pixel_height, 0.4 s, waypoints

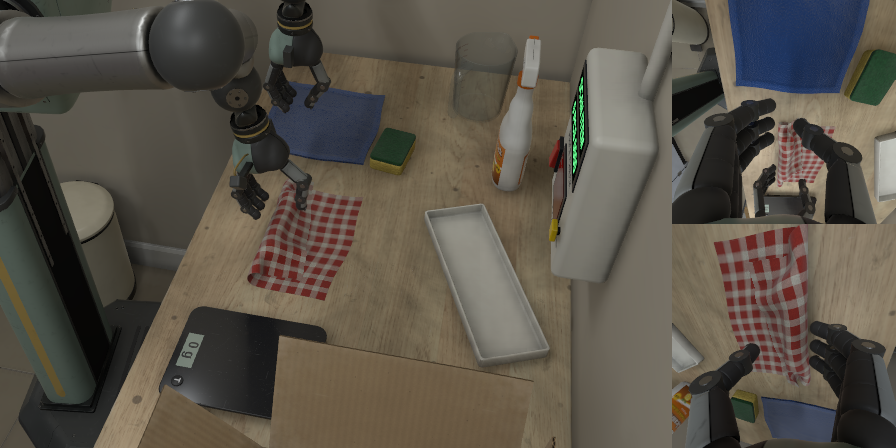R -94 889 911, 23 97 -6, -94 24 24, 58, tips 0 -38 145, 23 38 147, 0 38 147, -23 38 146. L -66 824 1113, 0 100 0, 97 0 -24, 21, tips 0 20 145, 23 -18 147, 0 -18 146, -23 -18 146. Base. Camera 966, 0 72 69, 100 0 0

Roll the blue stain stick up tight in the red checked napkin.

R273200077506500525499t500500500i500500499m500500500r500499500 L298097141500500500501t500500500i500500500m500500500 B501500500
